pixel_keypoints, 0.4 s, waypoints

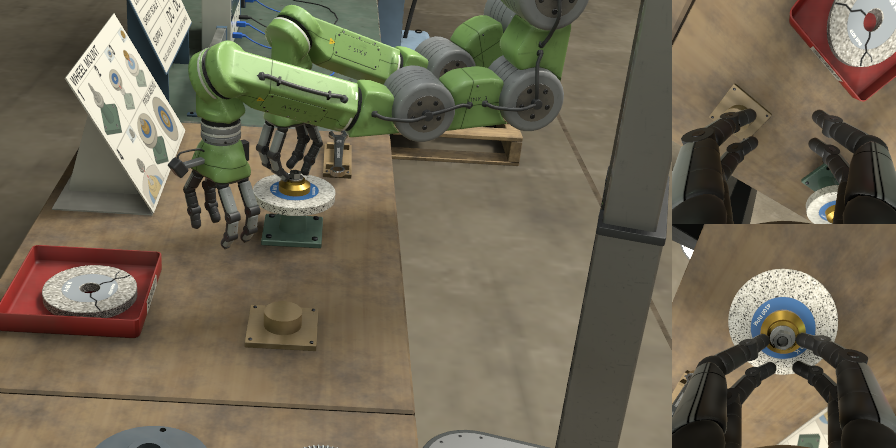R -86 -102 1881, -5 89 45, -77 25 -58, 29, tips 18 -24 147, 18 21 146, -18 17 145, -18 -17 145. L -179 5 1607, -5 89 46, -66 -38 65, 61, tips 19 39 146, 18 -39 146, -18 -39 146, -18 39 146. Base. Camera 895, 6 -89 -45

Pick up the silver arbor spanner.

R450326492448411496448426490t500501500i500500500m500503501r500496501 L385398500369488501401518499t500500500i500500500m500501500r500500500 B500500500
